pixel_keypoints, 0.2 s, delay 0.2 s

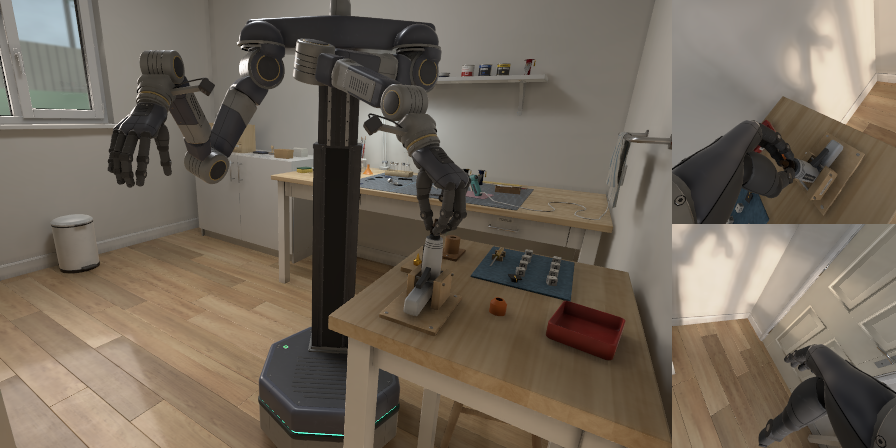R -357 -96 724, -3 96 28, -4 28 -96, 96, tips 15 -12 123, 21 106 124, 4 106 125, -13 107 122, -28 104 102. L 177 3 659, -3 96 29, -58 -25 77, 8, tips 15 -35 124, 24 -58 125, 5 -58 124, -10 -42 56, -22 -42 51. Base. Camera 335, 3 -96 -28

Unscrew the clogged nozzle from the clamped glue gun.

R310329500332419500301432500 L606400499592500491603503506t501492498i499504499m500503499r500500500l500500500 B500500500
